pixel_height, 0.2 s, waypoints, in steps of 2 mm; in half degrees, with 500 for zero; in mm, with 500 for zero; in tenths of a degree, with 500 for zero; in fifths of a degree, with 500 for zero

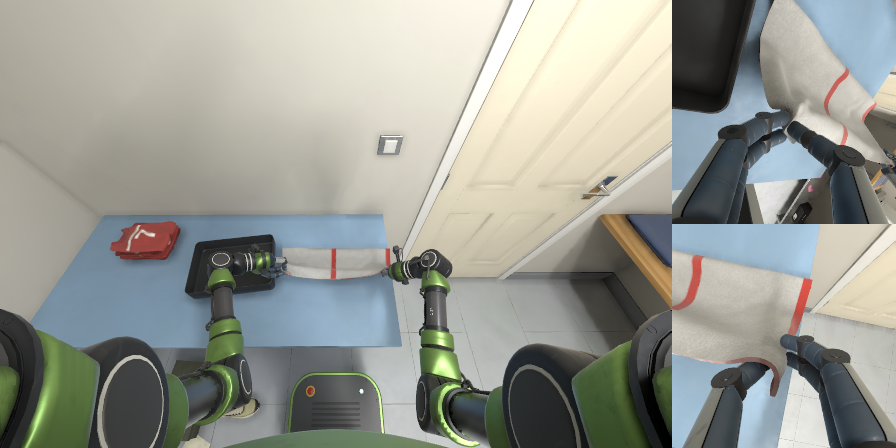R 212 865 409, -6 89 45, 96 -7 28, 0, tips 0 -8 146, 12 5 147, -12 5 148. L -209 866 409, 42 89 18, 80 -46 38, 0, tips 0 12 144, 12 -3 146, -12 -3 146. Base. Head 0 54. Camera 1820, 0 81 59, 100 0 0

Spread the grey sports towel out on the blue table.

R390279465500498499500t500532479i500476486m500472484 L281279464501501500500t500473484i500521487m500521487 B500500500
